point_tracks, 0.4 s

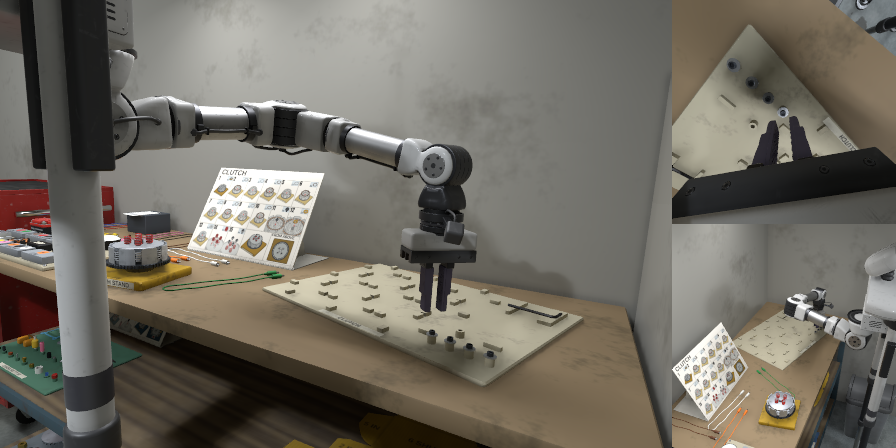R 160 130 695, -4 99 16, -98 -1 -22, 17. Base. Camera 299, 4 -99 -14
0: (438.7, 230.1, 0.676)
1: (442.9, 301.7, 0.699)
2: (422.2, 302.5, 0.691)
base: (0.000, 0.000, 0.000)

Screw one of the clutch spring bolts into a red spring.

0: (437.2, 234.9, 0.679)
1: (441.9, 306.1, 0.701)
2: (421.3, 307.0, 0.693)
